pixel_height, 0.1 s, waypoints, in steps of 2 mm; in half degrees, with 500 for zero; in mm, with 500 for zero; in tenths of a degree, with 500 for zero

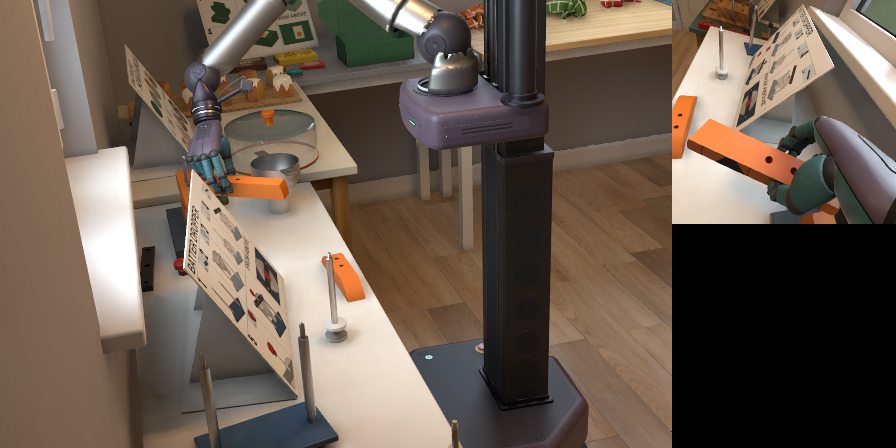R -281 734 1823, 28 96 -6, -23 0 -97, 30, tips 15 24 124, 24 69 125, 6 69 125, -10 42 56, -22 41 51. Base. Camera 1668, -3 42 91, 100 8 0

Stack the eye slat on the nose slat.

R213157491500536499485t503532488i498483495m500483494r500499501l501498501 B500500500
